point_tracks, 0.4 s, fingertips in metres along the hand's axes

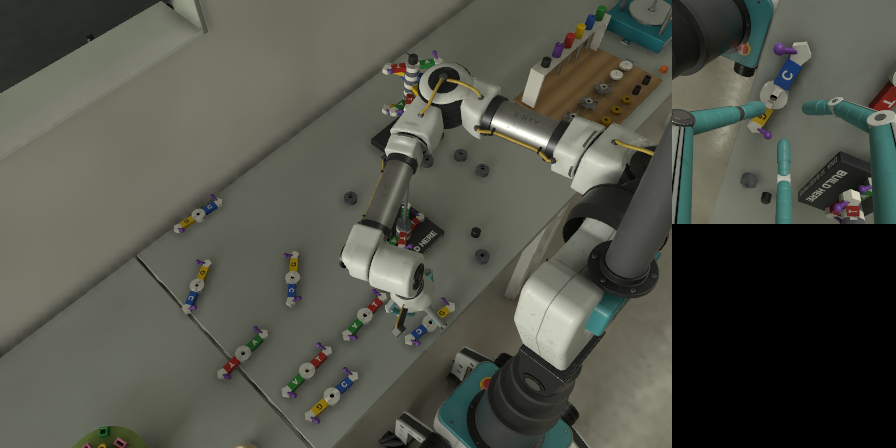R 191 182 1217, 29 36 89, -61 -64 46, 45, tips 0 -29 200, 25 14 200, -25 14 200. Base. Camera 1936, -6 -54 -84
0: (414.7, 294.5, 1.111)
1: (434.6, 319.1, 1.203)
2: (413.9, 297.6, 1.232)
3 thumb: (0.000, -0.029, 0.200)
4 index: (0.025, 0.014, 0.200)
5 middle: (-0.025, 0.014, 0.200)
base: (0.000, 0.000, 0.000)

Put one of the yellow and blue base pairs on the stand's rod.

0: (414.6, 294.5, 1.111)
1: (432.2, 316.7, 1.206)
2: (416.2, 300.0, 1.229)
3 thumb: (0.000, -0.047, 0.200)
4 index: (0.006, 0.003, 0.199)
5 middle: (-0.005, 0.003, 0.199)
